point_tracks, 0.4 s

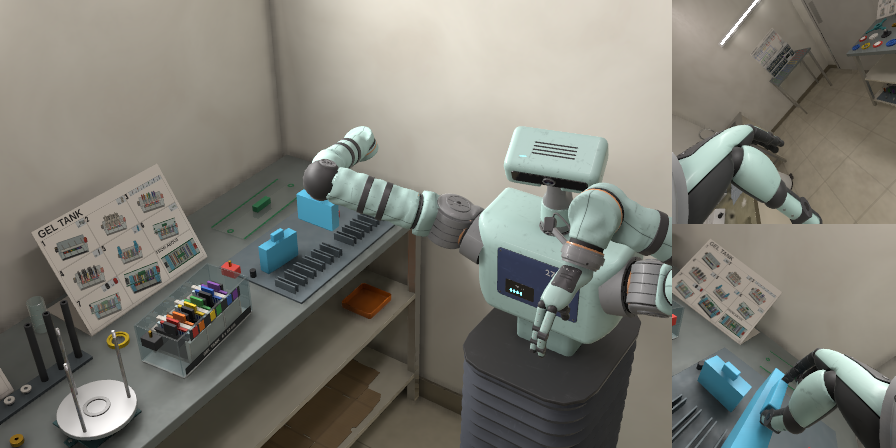R -52 -88 2225, -18 87 46, -79 -41 46, 22, tips 12 14 105, 12 61 105, 6 37 54. L 338 168 1292, 5 84 54, 62 -44 64, 81, tips 13 10 103, 18 -89 104, 3 -90 105. Base. Camera 2203, -4 -84 -54
0: (323.7, 149.9, 2.170)
1: (321.9, 193.5, 2.215)
2: (309.7, 187.4, 2.235)
3: (0.012, 0.014, 0.105)
4: (0.012, 0.061, 0.105)
5: (0.006, 0.037, 0.054)
10: (558.0, 268.1, 1.227)
11: (564.7, 314.0, 1.324)
12: (535.5, 347.8, 1.259)
13: (0.013, 0.010, 0.103)
14: (0.018, -0.089, 0.104)
15: (0.003, -0.090, 0.105)
base: (0.000, 0.000, 0.000)

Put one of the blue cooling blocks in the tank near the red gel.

0: (298.6, 161.4, 2.105)
1: (295.0, 204.9, 2.154)
2: (286.8, 200.8, 2.166)
3: (0.014, 0.031, 0.101)
4: (0.014, 0.045, 0.101)
5: (0.006, 0.038, 0.053)
10: (558.2, 268.4, 1.227)
11: (564.7, 314.2, 1.324)
12: (535.5, 348.1, 1.259)
